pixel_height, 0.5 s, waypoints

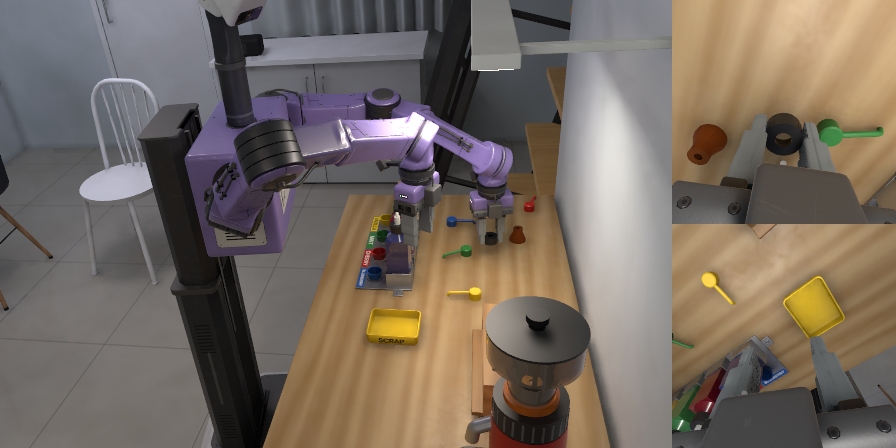R 102 674 1075, 0 100 0, -60 0 -80, 50. L 302 851 1310, 1 100 0, -100 1 -3, 33. Base. Camera 905, -5 51 86, 100 10 0

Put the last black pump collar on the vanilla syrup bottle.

R417232231 L458200127499393501490 B500500500
